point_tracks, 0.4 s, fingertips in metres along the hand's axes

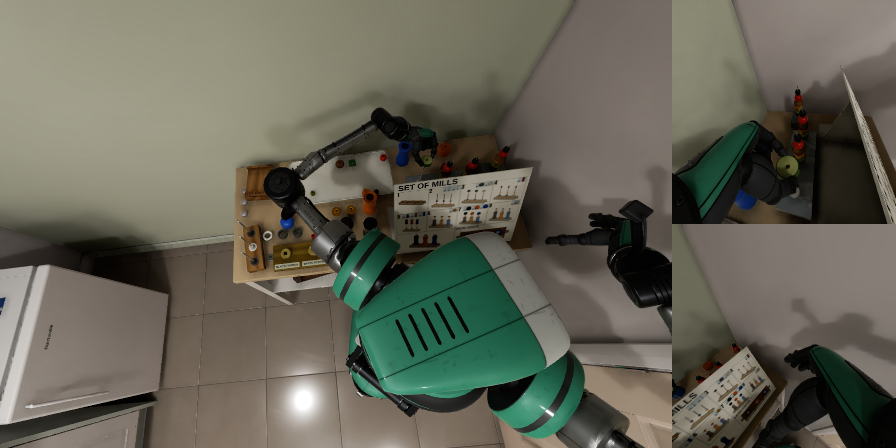R 488 12 628, -25 -10 96, 91 -37 19, 96, tips 15 -12 123, 21 106 124, 4 106 125, -13 107 122, -28 104 102. L 290 -209 979, 35 66 67, -80 58 -15, 18, tips 15 -23 124, 15 -69 125, 7 -45 63, -11 -43 56, -22 -42 51. Base. Camera 1070, -9 -36 -93
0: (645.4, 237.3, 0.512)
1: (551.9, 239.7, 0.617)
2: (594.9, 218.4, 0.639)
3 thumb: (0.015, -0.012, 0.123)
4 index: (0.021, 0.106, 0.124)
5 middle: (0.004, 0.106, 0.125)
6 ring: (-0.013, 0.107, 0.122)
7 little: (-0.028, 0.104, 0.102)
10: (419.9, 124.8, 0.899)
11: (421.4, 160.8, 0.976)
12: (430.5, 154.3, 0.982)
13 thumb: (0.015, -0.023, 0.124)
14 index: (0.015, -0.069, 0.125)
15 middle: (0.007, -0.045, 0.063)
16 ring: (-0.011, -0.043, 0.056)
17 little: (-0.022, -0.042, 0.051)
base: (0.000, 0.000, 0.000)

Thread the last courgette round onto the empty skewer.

10: (419.2, 126.6, 0.907)
11: (422.7, 160.9, 0.986)
12: (428.1, 157.0, 0.989)
13 thumb: (0.015, -0.032, 0.122)
14 index: (0.016, -0.059, 0.123)
